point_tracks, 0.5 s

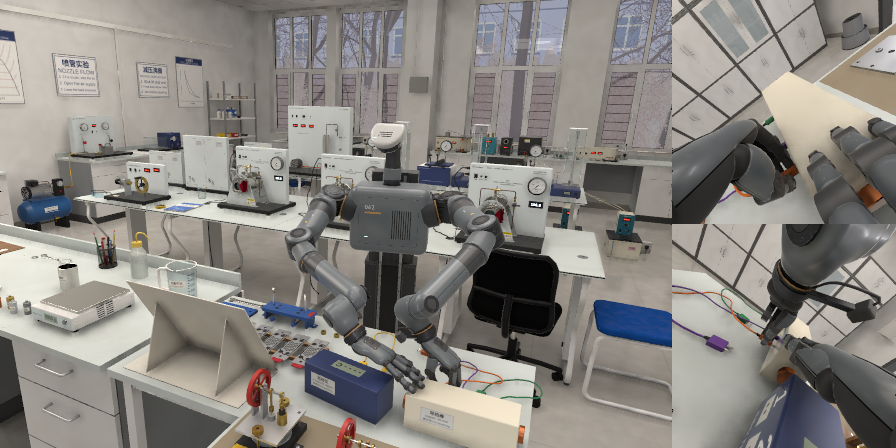R 129 417 1208, 14 98 17, 85 -3 -53, 28, tips 58 103 74, 33 143 96, 6 153 101, -22 142 100. L 274 433 1209, -6 97 22, -89 -15 42, 8, tips 16 -34 124, 25 -58 125, 6 -58 124, -14 -43 57. Base. Camera 780, 2 -97 -26
0: (378.8, 339.5, 1.188)
1: (376.1, 381.0, 1.221)
2: (392.7, 383.8, 1.195)
3: (0.058, 0.103, 0.074)
4: (0.033, 0.143, 0.096)
5: (0.006, 0.153, 0.101)
6: (-0.022, 0.142, 0.100)
10: (444.7, 346.6, 1.182)
11: (434.4, 386.9, 1.215)
12: (444.8, 390.1, 1.203)
13: (0.016, -0.034, 0.124)
14: (0.025, -0.058, 0.125)
15: (0.006, -0.058, 0.124)
16: (-0.014, -0.043, 0.057)
base: (0.000, 0.000, 0.000)

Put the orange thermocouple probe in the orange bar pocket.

0: (378.8, 342.1, 1.189)
1: (376.0, 383.3, 1.222)
2: (392.6, 386.3, 1.197)
3: (0.058, 0.103, 0.075)
4: (0.034, 0.143, 0.096)
5: (0.006, 0.152, 0.102)
6: (-0.022, 0.145, 0.096)
10: (445.1, 343.3, 1.209)
11: (434.0, 384.9, 1.231)
12: (447.0, 388.6, 1.216)
13: (0.016, -0.030, 0.124)
14: (0.025, -0.063, 0.125)
15: (0.006, -0.062, 0.124)
16: (-0.013, -0.043, 0.057)
base: (0.000, 0.000, -0.002)
